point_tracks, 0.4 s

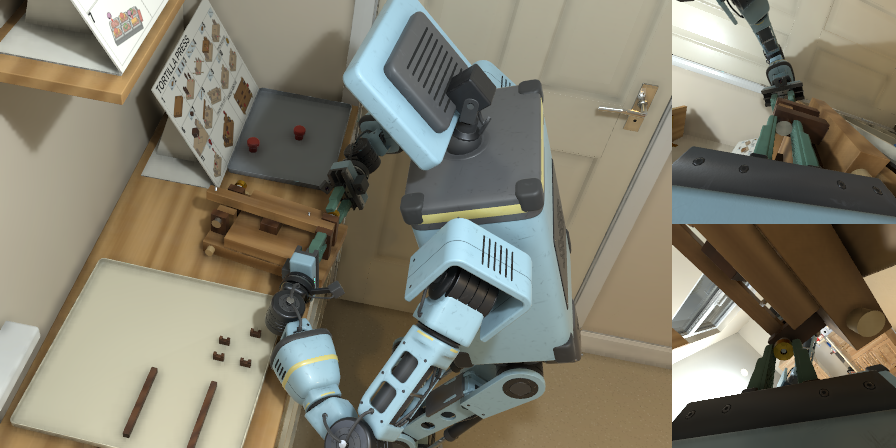R -3 -24 1840, -32 65 -69, 39 75 53, 25. L -33 41 1773, 32 -65 69, -1 73 69, 21. Base. Camera 1380, 10 -70 -71
0: (350.2, 178.9, 1.922)
1: (329.8, 204.6, 1.828)
2: (337.7, 219.8, 1.852)
10: (299.7, 281.1, 1.690)
11: (319.5, 248.8, 1.787)
12: (319.4, 235.1, 1.759)
base: (0.000, 0.000, 0.000)

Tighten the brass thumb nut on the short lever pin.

0: (350.3, 178.6, 1.922)
1: (333.5, 203.3, 1.821)
2: (333.8, 220.7, 1.858)
10: (299.5, 281.1, 1.690)
11: (324.2, 251.8, 1.788)
12: (314.2, 232.2, 1.758)
